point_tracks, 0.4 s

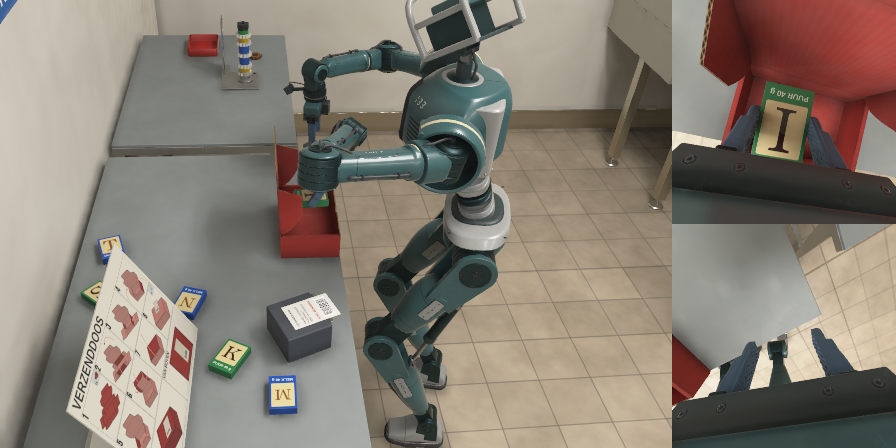R -66 -278 2105, -2 78 62, 17 -61 78, 65. L -65 -76 1790, -50 72 48, -14 -61 78, 57. Base. Camera 1985, 4 -79 -61
0: (313.7, 97.5, 2.031)
1: (310.7, 139.7, 2.072)
2: (316.1, 125.6, 2.139)
10: (333.2, 158.7, 1.733)
11: (308.4, 185.3, 1.820)
12: (311.7, 202.5, 1.760)
base: (0.000, 0.000, 0.000)

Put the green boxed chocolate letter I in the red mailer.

0: (313.7, 97.5, 2.031)
1: (310.7, 139.7, 2.072)
2: (316.1, 125.6, 2.138)
10: (328.5, 190.8, 1.781)
11: (303.9, 214.5, 1.868)
12: (305.5, 231.5, 1.809)
